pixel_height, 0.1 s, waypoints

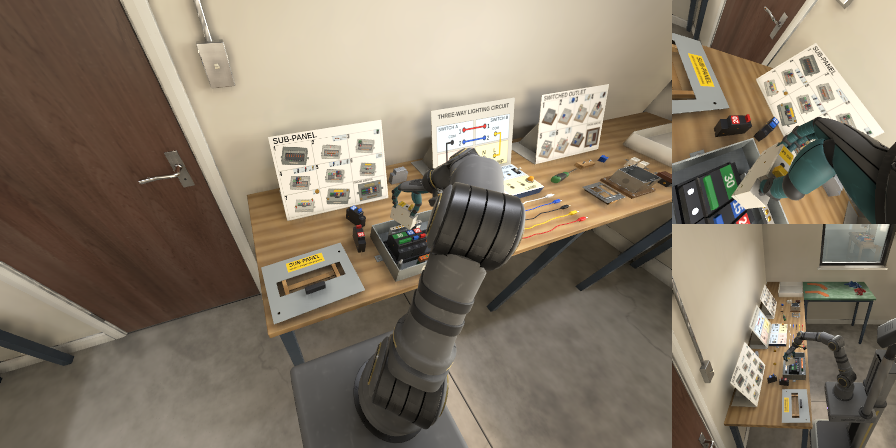R 202 504 528, 0 100 -1, -71 0 71, 47, tips 13 10 105, 18 65 105, 3 75 106. Base. Camera 681, 0 74 68, 100 0 0

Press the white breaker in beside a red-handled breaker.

R431210170501544500485t502535490i500484496m500478495
